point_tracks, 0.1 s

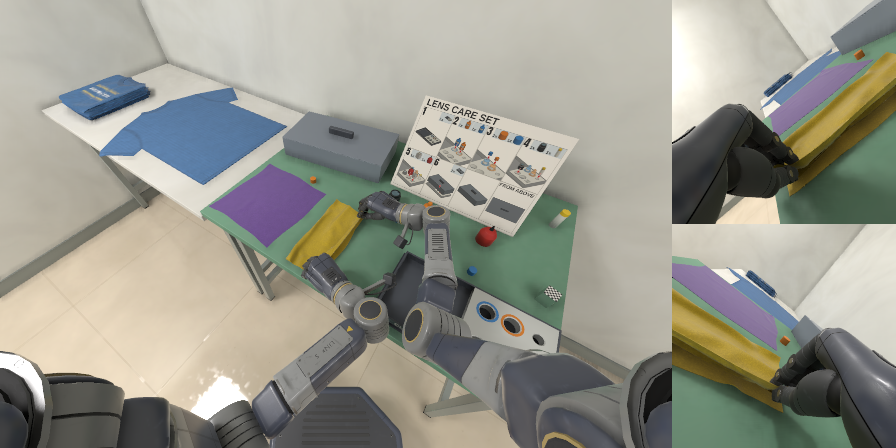R 85 -29 830, -43 25 87, -66 -74 -12, 0, tips 14 44 125, 22 52 126, 4 52 127, -12 49 121, -28 50 109. L -48 121 708, -35 17 92, 52 85 4, 0, tips 15 -39 125, 22 -52 126, 4 -49 126, -12 -49 121, -27 -49 110. Base. Head 0 52. Camera 1498, 0 -62 -78
0: (384.1, 202.0, 0.726)
1: (363.6, 216.3, 0.831)
2: (359.5, 211.6, 0.829)
3: (0.014, 0.044, 0.125)
4: (0.022, 0.052, 0.126)
5: (0.004, 0.052, 0.127)
6: (-0.012, 0.049, 0.121)
7: (-0.028, 0.050, 0.109)
10: (332.2, 267.1, 0.598)
11: (319.2, 270.7, 0.709)
12: (315.3, 264.5, 0.708)
13: (0.015, -0.039, 0.125)
14: (0.022, -0.052, 0.126)
15: (0.004, -0.049, 0.126)
16: (-0.012, -0.049, 0.121)
17: (-0.027, -0.049, 0.110)
base: (0.000, 0.000, 0.000)
head: (0.000, 0.900)

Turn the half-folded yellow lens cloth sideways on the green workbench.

0: (386.9, 204.0, 0.725)
1: (365.5, 217.2, 0.831)
2: (361.6, 212.4, 0.828)
3: (0.017, 0.060, 0.119)
4: (0.020, 0.041, 0.122)
5: (0.005, 0.046, 0.124)
7: (-0.028, 0.049, 0.109)
10: (334.5, 270.0, 0.597)
11: (320.6, 272.6, 0.708)
12: (316.8, 266.4, 0.707)
13: (0.016, -0.058, 0.118)
14: (0.020, -0.040, 0.121)
15: (0.004, -0.045, 0.124)
16: (-0.012, -0.048, 0.121)
17: (-0.027, -0.049, 0.109)
head: (0.002, 0.898)
